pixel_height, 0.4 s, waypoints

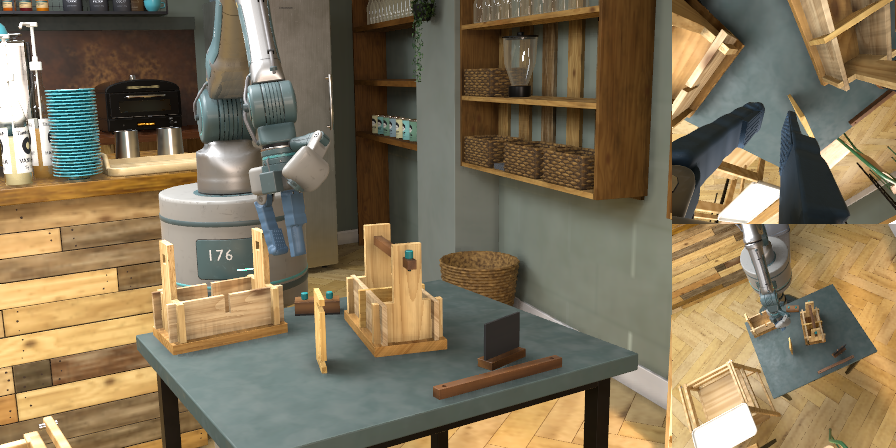R -79 298 1306, 12 98 -16, 81 -19 -55, 26. Base. Camera 481, -1 19 98, 100 3 0

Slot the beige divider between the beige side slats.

R319247186457464506500
